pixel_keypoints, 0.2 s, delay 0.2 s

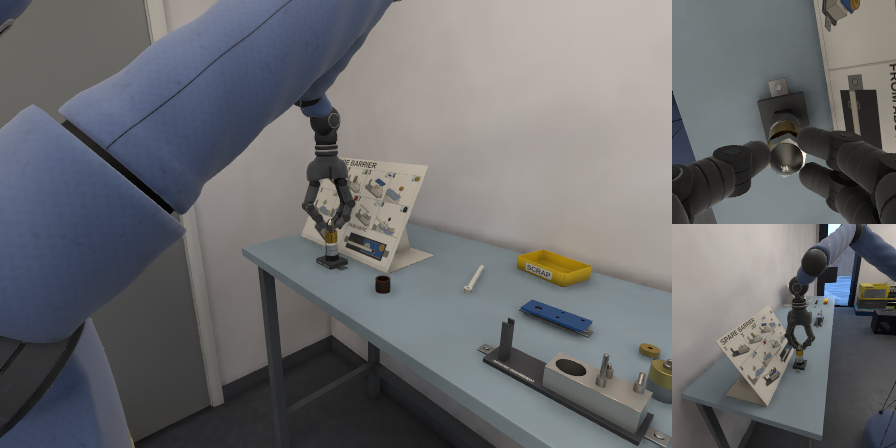R -18 -8 964, 3 96 28, 93 -13 35, 20, tips 0 -22 176, 15 19 177, -15 23 178. Base. Camera 389, -3 -96 -28

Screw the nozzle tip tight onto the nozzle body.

R491430501488497504496495498t500509497i500497499m500490497 B500500500
